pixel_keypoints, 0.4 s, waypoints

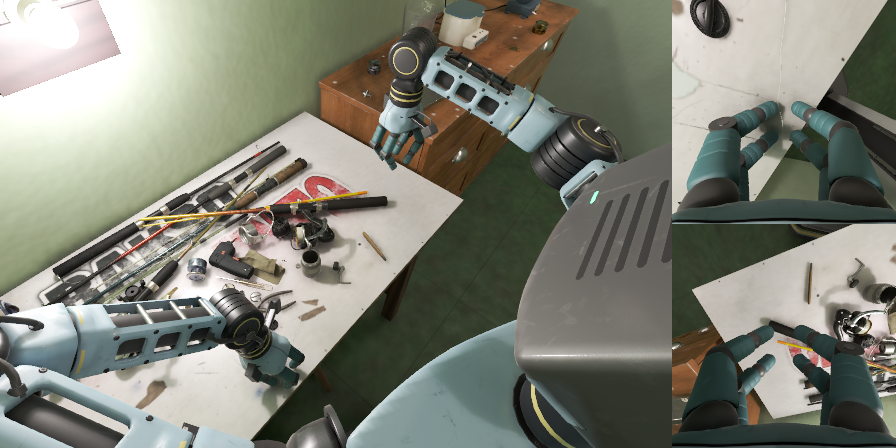R 127 -145 784, -2 65 76, -85 38 -35, 20, tips 19 -18 131, 19 18 131, -19 18 131, -19 -18 131. L -102 280 689, 21 65 73, 96 2 -29, 13, tips 19 15 131, 19 -14 131, -19 -14 131, -19 15 131. Camera 734, 3 -63 -78

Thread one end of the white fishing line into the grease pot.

R568315491568386493551396490t500501500i500500500m500500500r500500500 L423680500454721499437717502t500500500i500498500m500498500r500500500
